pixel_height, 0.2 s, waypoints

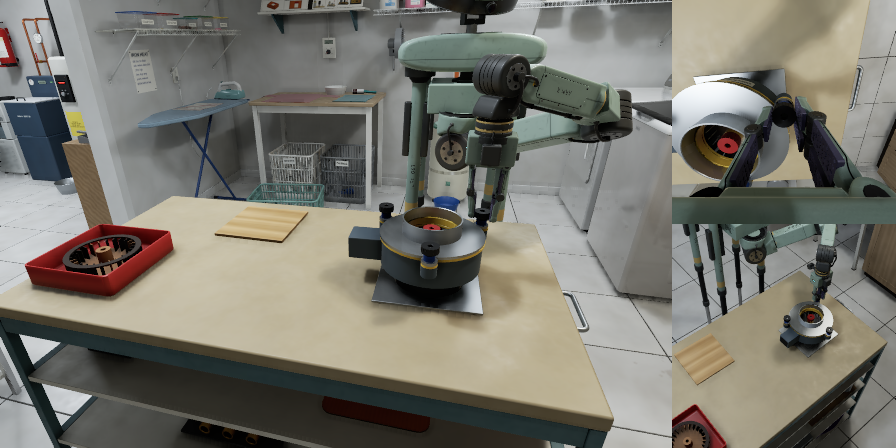R 279 311 723, 0 100 0, 95 0 -32, 27. Base. Camera 456, -1 42 91, 100 3 0

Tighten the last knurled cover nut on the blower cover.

R482208145500553500490
